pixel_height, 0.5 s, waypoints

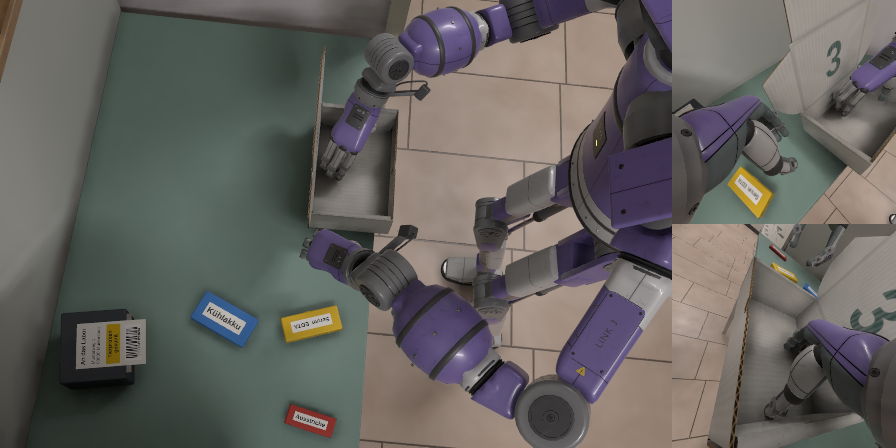R 106 1339 638, -7 100 3, -50 -1 -87, 94, tips 13 -8 123, 20 101 125, 4 101 124, -13 99 122. L 77 1240 403, 15 96 24, 90 -4 -43, 37, tips 15 -21 124, 21 -73 125, 4 -72 125, -13 -73 121. Base. Camera 1354, 5 94 34, 100 -6 0

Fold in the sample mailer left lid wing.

R351153003501500498485t502505502i500496501m500497501r500500500 L316227115517457492499t500500500i500501500m499499500r500499500 B500500500
